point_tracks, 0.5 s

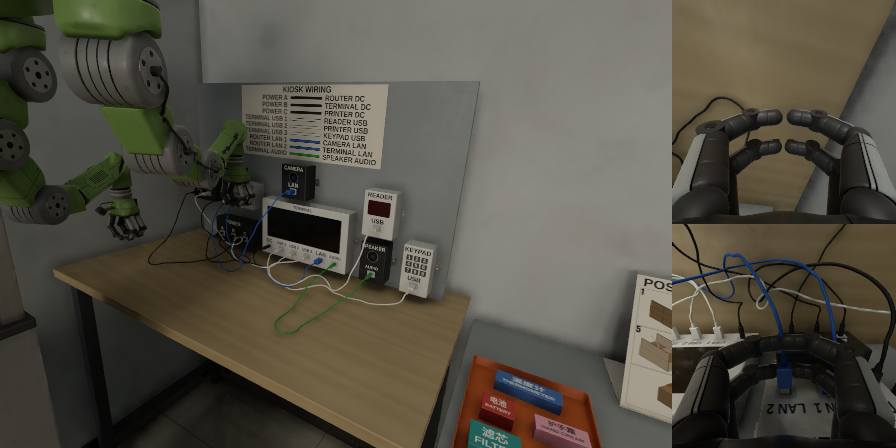R -350 -61 1178, -4 95 32, -87 -19 45, 0, tips 18 -6 128, 18 4 128, -18 14 130, -18 -14 130. L -716 52 1144, -4 95 32, -94 -15 30, 3, tips 19 10 131, 18 -10 130, -18 -10 130, -18 9 131. Base. Camera 1336, 6 -96 -28
0: (234.7, 172.3, 1.140)
1: (238.6, 206.3, 1.174)
2: (234.5, 205.4, 1.183)
3: (0.018, -0.006, 0.128)
4: (0.018, 0.004, 0.128)
5: (-0.018, 0.014, 0.130)
6: (-0.018, -0.014, 0.130)
10: (122.3, 204.7, 1.106)
11: (125.4, 237.6, 1.148)
12: (130.5, 238.7, 1.141)
13: (0.019, 0.010, 0.131)
14: (0.018, -0.010, 0.130)
15: (-0.018, -0.010, 0.130)
16: (-0.018, 0.009, 0.131)
base: (0.000, 0.000, 0.000)

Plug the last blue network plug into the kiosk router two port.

0: (237.1, 171.8, 1.150)
1: (241.0, 205.6, 1.183)
2: (236.8, 204.7, 1.192)
3: (0.018, 0.011, 0.115)
4: (0.018, -0.022, 0.105)
5: (-0.018, -0.015, 0.107)
6: (-0.018, 0.016, 0.107)
10: (122.5, 204.8, 1.107)
11: (125.5, 237.7, 1.148)
12: (130.7, 238.7, 1.141)
14: (0.018, -0.009, 0.131)
15: (-0.018, -0.009, 0.131)
16: (-0.018, 0.010, 0.131)
